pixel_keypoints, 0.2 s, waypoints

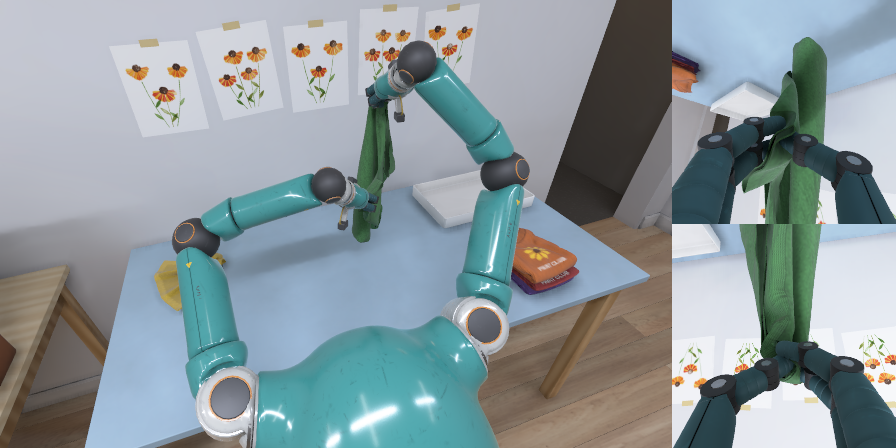R 113 -312 886, -15 -5 99, -97 18 -14, 0, tips 0 1 139, 12 1 143, -12 8 146. L 74 -55 941, 38 10 92, -89 -22 39, 0, tips 0 3 140, 12 -7 144, -12 -8 145. Base. Camera 843, -6 -80 -60

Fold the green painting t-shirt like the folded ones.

R566291506550316504543318502t500519487i500485491m500476487 L502451488517462488524465487t500480487i500519490m500520489 B500500500
